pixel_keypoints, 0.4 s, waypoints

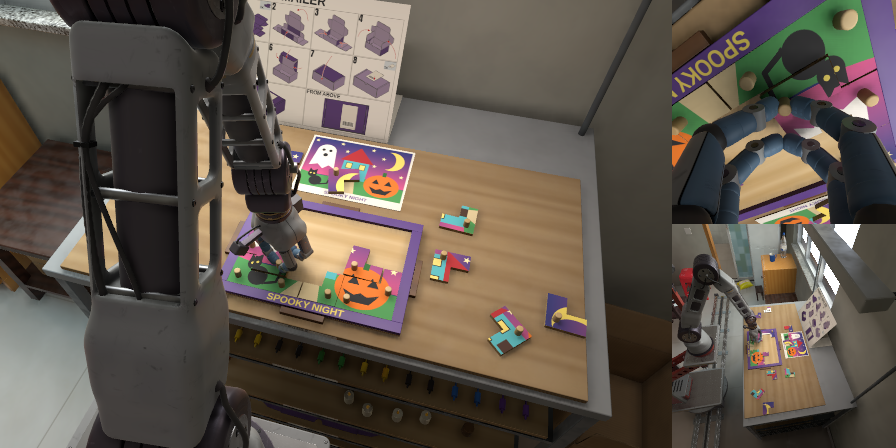R -91 59 913, 5 55 83, -71 -57 41, 7, tips 19 -10 146, 18 12 146, -18 5 144, -18 -7 144. Base. Camera 1677, -1 -63 -78

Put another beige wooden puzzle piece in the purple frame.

R441491509453554506446544503t500509496i500486494m500493497r500506497
